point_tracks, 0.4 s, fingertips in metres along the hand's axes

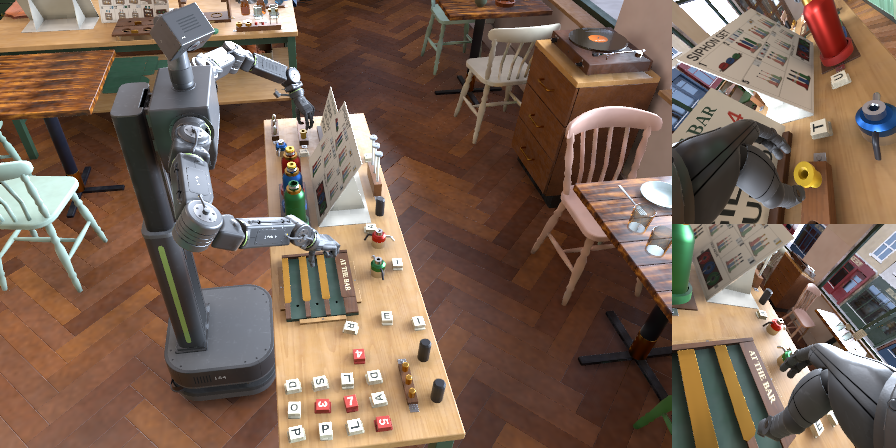R -40 103 1638, 1 75 67, 80 -41 44, 62, tips 13 2 105, 20 77 105, 5 77 105, -8 34 55, -18 33 50. L -136 -423 2325, 0 75 67, -67 -49 55, 42, tips 12 -12 104, 20 -66 106, 5 -67 105, -8 -34 55, -18 -33 50. Base. Camera 1312, -1 -75 -66
0: (320.7, 227.6, 1.558)
1: (310.5, 263.2, 1.620)
2: (332.7, 251.4, 1.656)
3 thumb: (0.013, 0.002, 0.105)
4 index: (0.020, 0.077, 0.105)
5 middle: (0.005, 0.077, 0.105)
6 ring: (-0.008, 0.034, 0.055)
7 little: (-0.018, 0.033, 0.050)
10: (301.7, 98.3, 2.245)
11: (298.3, 120.8, 2.342)
12: (307.7, 126.5, 2.308)
13 thumb: (0.012, -0.012, 0.104)
14 index: (0.020, -0.066, 0.106)
15 middle: (0.005, -0.067, 0.105)
16 ring: (-0.008, -0.034, 0.055)
17 little: (-0.018, -0.033, 0.050)
base: (0.000, 0.000, 0.000)

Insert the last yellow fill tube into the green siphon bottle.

0: (320.7, 227.6, 1.558)
1: (310.5, 263.3, 1.620)
2: (332.8, 251.3, 1.657)
6 ring: (-0.008, 0.034, 0.054)
10: (301.7, 99.3, 2.247)
11: (298.2, 121.8, 2.344)
12: (307.6, 127.5, 2.310)
14 index: (0.020, -0.067, 0.105)
17 little: (-0.018, -0.033, 0.049)
